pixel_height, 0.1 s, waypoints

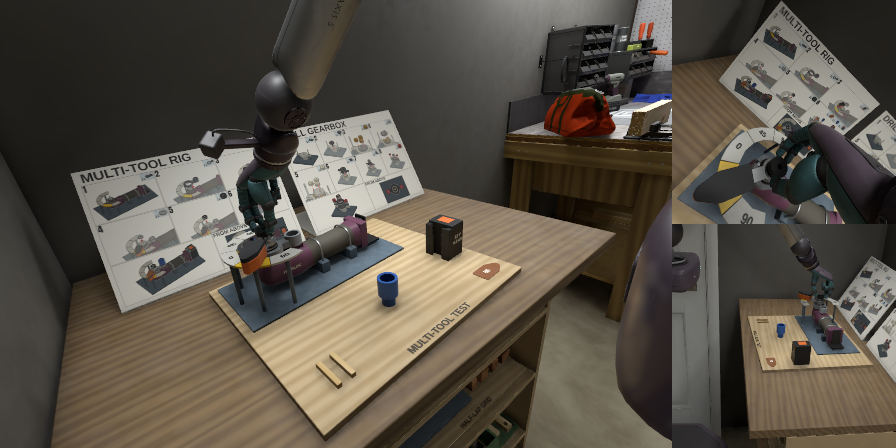R -158 223 540, 0 100 1, -67 0 74, 26, tips 15 26 125, 24 69 126, 6 67 126, -10 40 66, -21 39 60. Base. Camera 373, -5 40 92, 99 12 0

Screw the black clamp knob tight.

R262225149500510501485t500508498i499491499m500496498r500500499l500500500 B500500500
